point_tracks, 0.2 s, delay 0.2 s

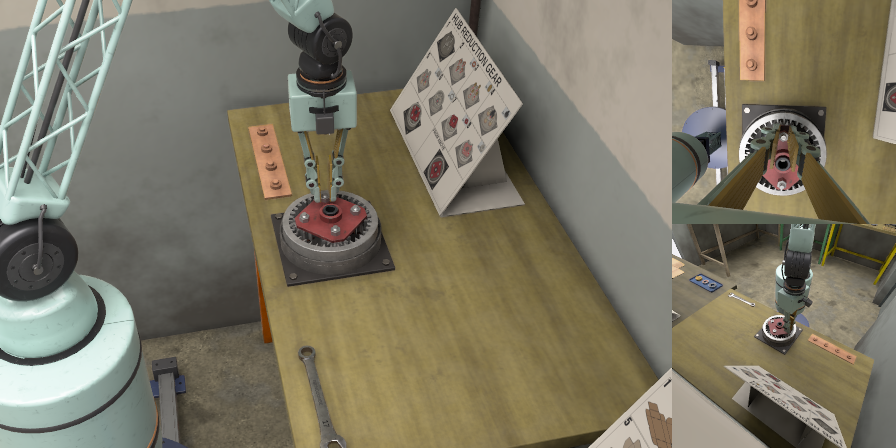R -22 -71 1684, 1 76 65, 99 -8 7, 16. Camera 1938, -1 -76 -65
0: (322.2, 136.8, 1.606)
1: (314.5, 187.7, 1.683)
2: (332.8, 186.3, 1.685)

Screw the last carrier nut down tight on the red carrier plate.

0: (324.1, 137.0, 1.605)
1: (319.3, 185.0, 1.689)
2: (331.7, 189.6, 1.678)
